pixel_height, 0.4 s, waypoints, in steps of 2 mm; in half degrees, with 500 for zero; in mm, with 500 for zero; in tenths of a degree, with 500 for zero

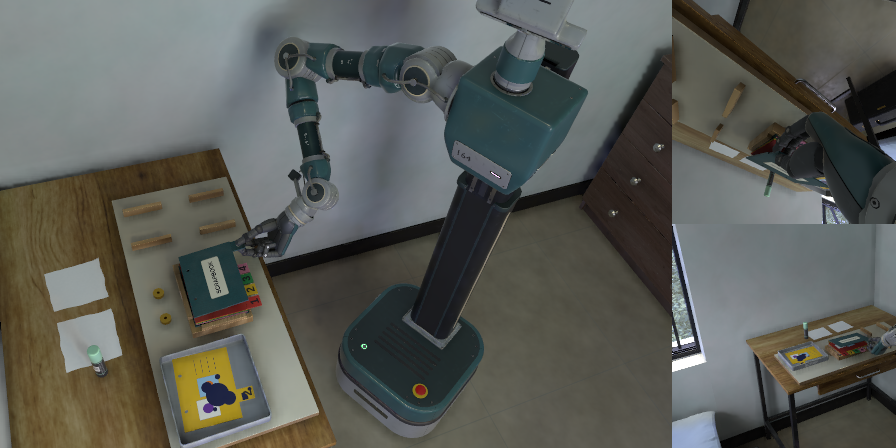R -102 1173 892, -92 4 -39, 7 100 -7, 0, tips 14 41 124, 25 52 124, 6 53 124, -10 43 56, -22 42 51. Base. Camera 2010, 8 77 64, 99 -10 0

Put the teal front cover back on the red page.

R240246413498499508500t504537479i496487494m499482488r500500500l500500500 B500500500
